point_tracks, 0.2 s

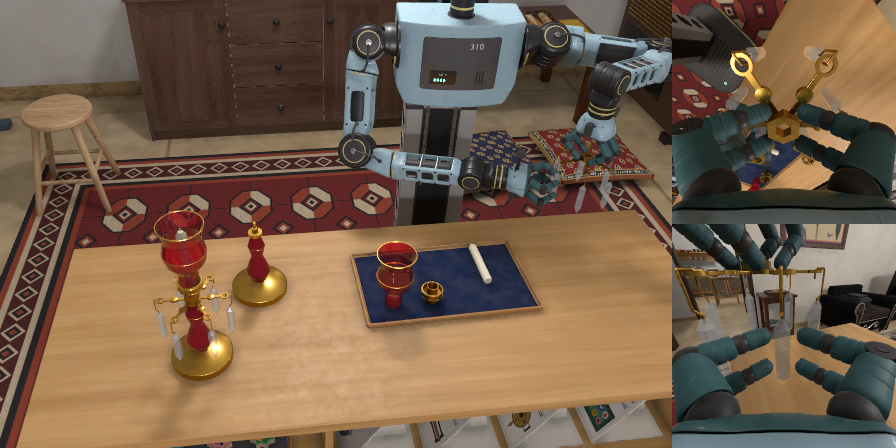R 561 -96 1643, 97 15 -21, -26 61 -75, 22, tips 19 -19 109, 19 19 109, -19 19 109, -19 -19 109. L 614 -152 1619, 0 78 63, 68 46 -56, 22, tips 19 19 109, 19 -19 109, -19 -19 109, -19 19 109. Base. Camera 1118, 1 -78 -62
0: (511.2, 178.0, 1.668)
1: (560.6, 179.8, 1.659)
2: (560.6, 189.2, 1.627)
3: (0.019, -0.019, 0.109)
4: (0.019, 0.019, 0.109)
5: (-0.019, 0.019, 0.109)
6: (-0.019, -0.019, 0.109)
10: (597.8, 118.3, 1.543)
11: (593.0, 164.6, 1.607)
12: (577.8, 157.7, 1.631)
13: (0.019, 0.019, 0.109)
14: (0.019, -0.019, 0.109)
15: (-0.019, -0.019, 0.109)
16: (-0.019, 0.019, 0.109)
base: (0.000, 0.000, 0.000)

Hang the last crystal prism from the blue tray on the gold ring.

0: (511.2, 177.9, 1.668)
1: (560.5, 180.4, 1.657)
2: (560.5, 188.4, 1.630)
3: (0.019, -0.014, 0.109)
4: (0.019, 0.014, 0.109)
5: (-0.019, 0.014, 0.109)
6: (-0.019, -0.014, 0.109)
10: (597.9, 117.9, 1.543)
11: (590.3, 163.0, 1.611)
12: (580.5, 158.6, 1.626)
13: (0.019, 0.016, 0.107)
14: (0.021, -0.014, 0.106)
15: (-0.018, -0.015, 0.107)
16: (-0.018, 0.015, 0.106)
